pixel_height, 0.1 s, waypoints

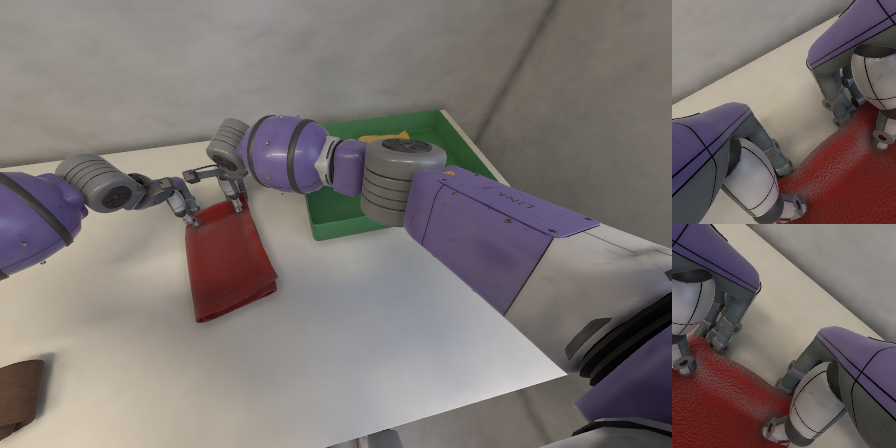R -257 467 386, -5 98 -17, -56 11 82, 18, tips 16 18 125, 22 51 126, 4 51 126, -13 49 122. L -343 467 347, 16 98 -6, 26 -10 -96, 16, tips 16 -17 125, 21 -47 125, 4 -49 125, -13 -49 122. Base. Head -12 56. Camera 485, 0 83 56, 100 0 0

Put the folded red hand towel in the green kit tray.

R234200018500500500482t504545482i497476488m500489493r500499500 L195213018500500500484t504450481i497523488m501512493r500502500 B500501500 E497499
